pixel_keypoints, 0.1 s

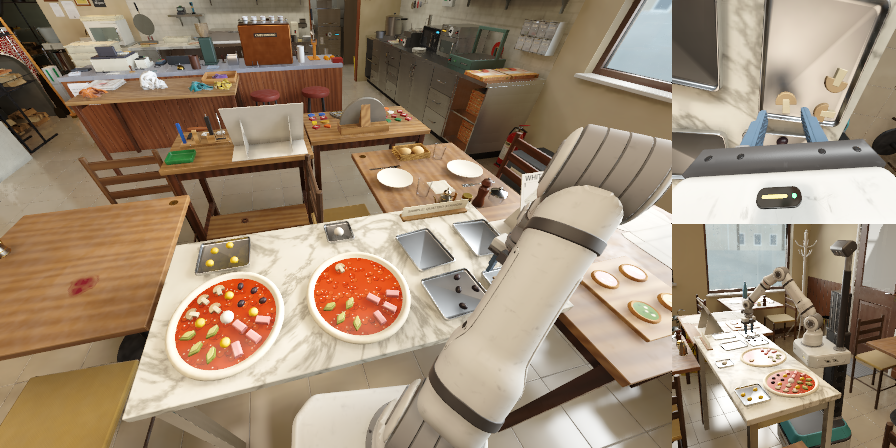R 490 152 771, 0 74 67, 48 59 -65, 47. Base. Camera 1535, 0 -74 -67

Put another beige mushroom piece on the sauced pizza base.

R682536504655564504674588503 B500500500
